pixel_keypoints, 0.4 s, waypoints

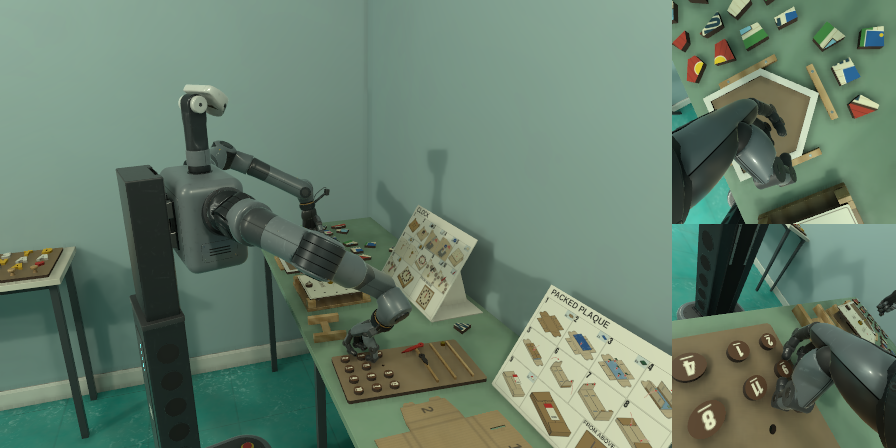R 75 380 1442, 3 95 32, -70 -20 68, 15, tips 17 24 107, 26 68 108, 6 44 74, -13 40 66. L -60 63 2079, 43 84 -32, 26 -46 -85, 14, tips 17 -25 107, 26 -68 109, 6 -44 74, -13 -40 67. Base. Camera 830, -2 -95 -32

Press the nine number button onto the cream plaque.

R524641500529700502522694498t500505500i499496501m500500500r500500500 L473485500485520502484523497t500500500i500501500m500500500r500500500 B500500500
